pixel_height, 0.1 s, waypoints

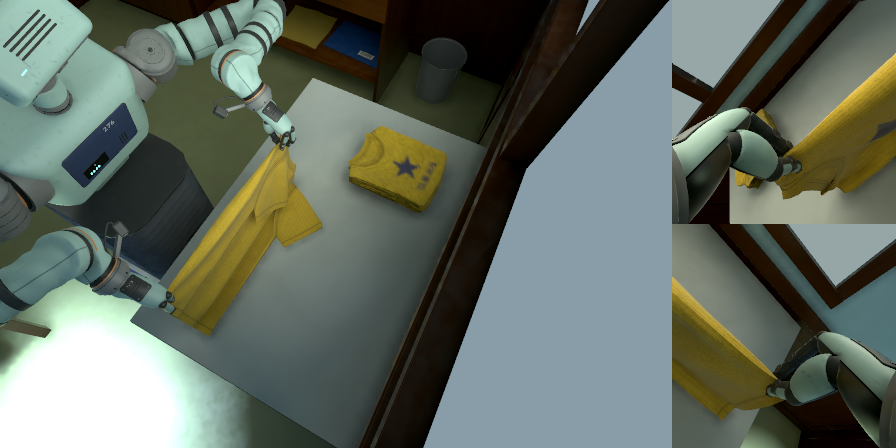R -324 731 173, 0 100 0, 88 0 -47, 0, tips 13 28 105, 18 40 105, 4 41 106. L -122 729 549, 0 100 -1, -88 0 47, 0, tips 13 -28 105, 18 -40 105, 3 -39 106. Base. Camera 912, 1 91 42, 100 -1 0

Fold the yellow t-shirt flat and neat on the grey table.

R162297185500500501499t507545471i496471481m501484490 L278141188501500500501t507456471i495527481m502515490
